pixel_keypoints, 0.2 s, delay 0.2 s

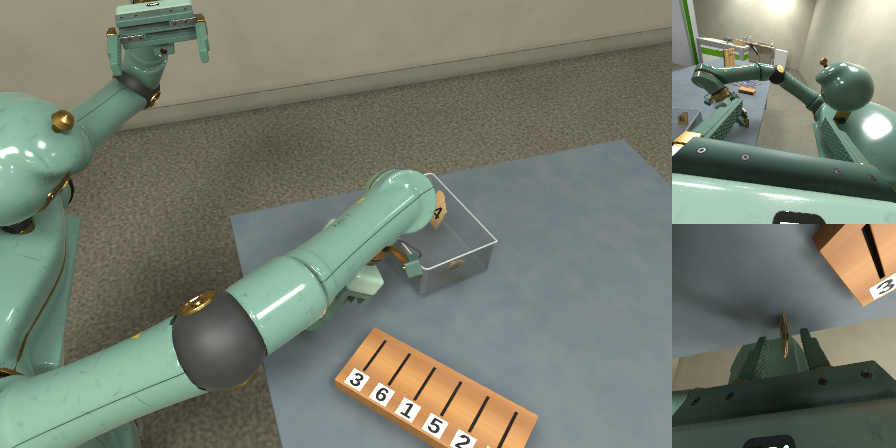R -39 117 831, -56 70 44, 31 67 -68, 44. L -247 -232 836, 23 74 -64, -97 19 -14, 110. Camera 716, 0 -71 -71

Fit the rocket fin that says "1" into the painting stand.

R524554474472604490472645501 L321187500
